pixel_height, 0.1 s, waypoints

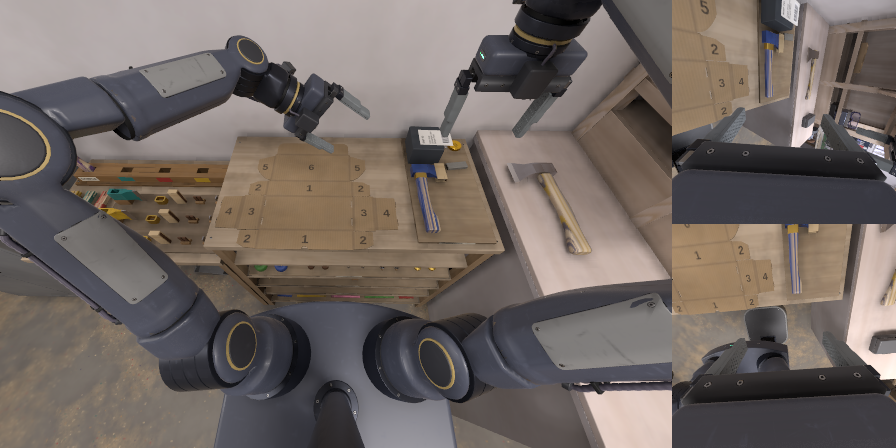R 240 268 336, 0 100 0, 100 0 -2, 110. L 20 365 445, 79 61 4, 61 -79 -3, 110. Base. Head 1 60. Camera 693, 0 86 50, 100 0 0

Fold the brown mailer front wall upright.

R483126425500500500500 L345128323499486485500 B500500500 E499498
